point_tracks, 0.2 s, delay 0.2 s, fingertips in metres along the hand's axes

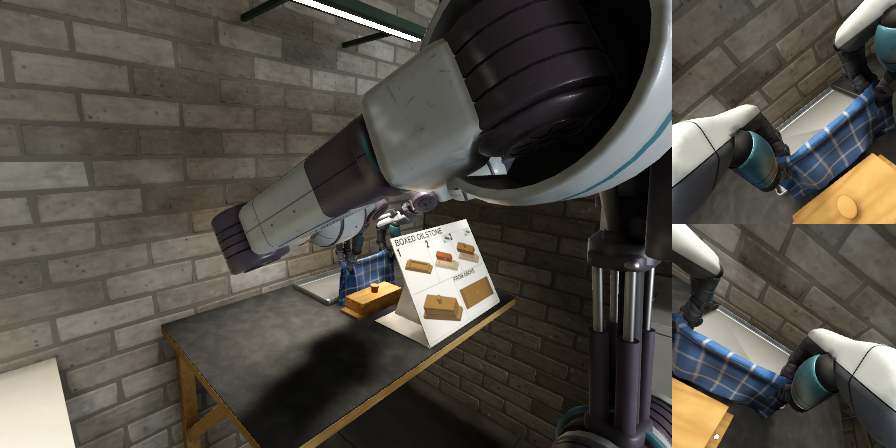R 189 104 1282, -2 97 23, -67 -19 72, 0, tips 18 52 151, 28 66 154, 6 67 153. L 39 132 1153, -3 97 23, 56 21 -80, 0, tips 19 -46 152, 30 -61 153, 11 -64 155. Base. Camera 1317, 2 -97 -22
0: (388.6, 219.6, 1.254)
1: (388.9, 252.3, 1.275)
2: (384.6, 250.9, 1.289)
3 thumb: (0.018, 0.052, 0.151)
4 index: (0.028, 0.066, 0.154)
5 middle: (0.006, 0.067, 0.153)
10: (348.5, 227.8, 1.125)
11: (348.7, 264.0, 1.145)
12: (345.1, 262.2, 1.161)
13 thumb: (0.019, -0.046, 0.152)
14 index: (0.030, -0.061, 0.153)
15 middle: (0.011, -0.064, 0.155)
base: (0.000, 0.000, 0.000)

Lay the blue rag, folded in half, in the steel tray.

0: (380.0, 227.3, 1.292)
1: (380.3, 258.9, 1.313)
2: (376.3, 257.5, 1.328)
3 thumb: (0.026, 0.084, 0.136)
4 index: (0.029, 0.044, 0.142)
5 middle: (0.007, 0.056, 0.148)
10: (339.9, 236.2, 1.164)
11: (340.3, 271.2, 1.184)
12: (336.9, 269.3, 1.200)
13 thumb: (0.026, -0.082, 0.136)
14 index: (0.028, -0.041, 0.143)
15 middle: (0.007, -0.049, 0.147)
